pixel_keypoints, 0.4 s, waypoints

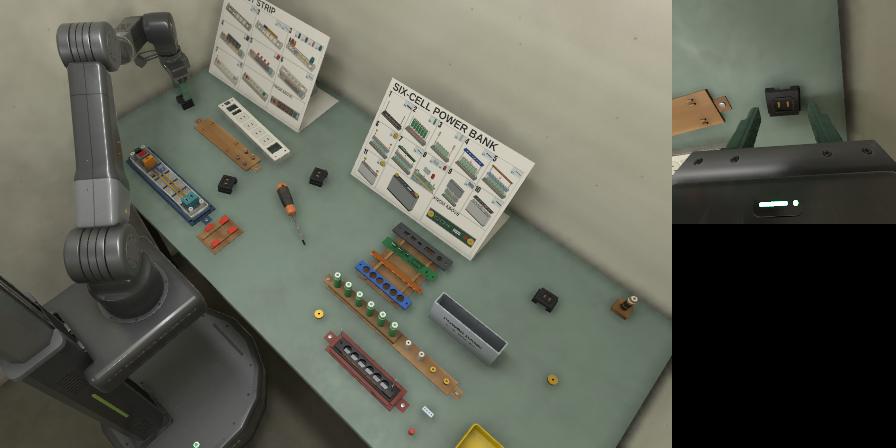R -485 -421 1544, -1 55 84, -57 -69 44, 60. Base. Camera 1944, 1 -54 -84

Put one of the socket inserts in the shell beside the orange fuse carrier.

R337264515 B500500500
